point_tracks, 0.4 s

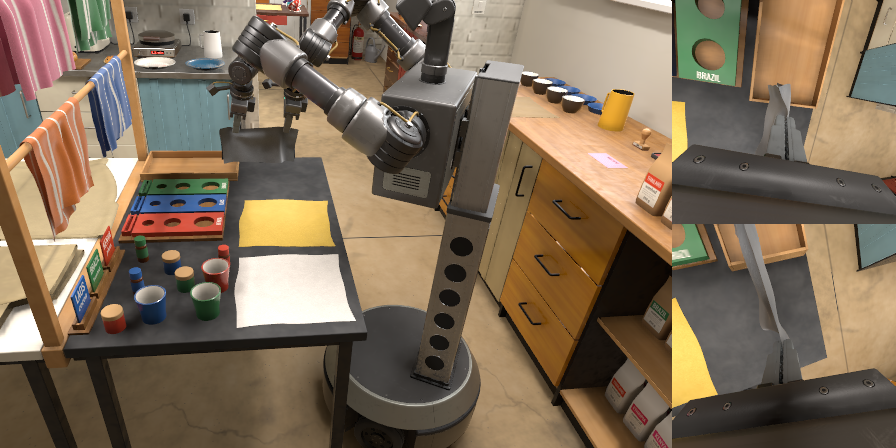R -157 -306 1540, -25 67 70, -7 -73 68, 2. L -313 -302 1517, -25 68 69, -7 -73 69, 2. Base. Camera 722, 5 -85 -52
0: (292.8, 94.6, 1.457)
1: (285.8, 128.9, 1.533)
2: (285.8, 124.9, 1.548)
10: (239.7, 94.0, 1.434)
11: (235.5, 124.9, 1.525)
12: (234.9, 129.0, 1.510)
base: (0.000, 0.000, 0.000)

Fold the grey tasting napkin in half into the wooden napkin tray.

0: (292.9, 94.6, 1.457)
1: (285.8, 128.9, 1.533)
2: (285.9, 125.0, 1.548)
10: (239.6, 94.0, 1.434)
11: (235.3, 125.0, 1.524)
12: (234.8, 128.9, 1.510)
